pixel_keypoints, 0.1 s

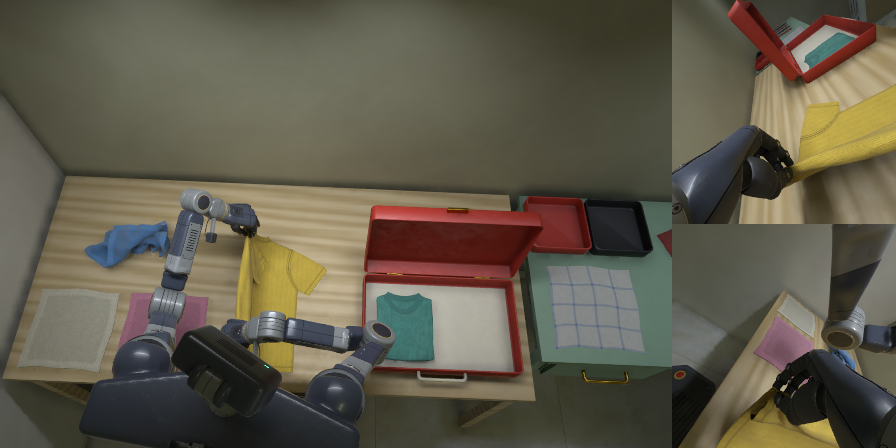R -279 349 1521, -3 47 88, -99 -13 4, 0, tips 17 42 122, 26 56 126, 3 57 126, -12 50 122, -28 52 109. L -278 29 1688, -2 46 89, -98 14 -10, 0, tips 15 -44 122, 22 -57 126, 4 -54 124, -12 -50 122, -28 -52 110. Base. Camera 2450, 3 -46 -89

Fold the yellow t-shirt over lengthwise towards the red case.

R395665500t503526487i494483493m501491496r500500500l500500500 L407484499t504474486i497518493m501506497r500500500l500499500 B500500500
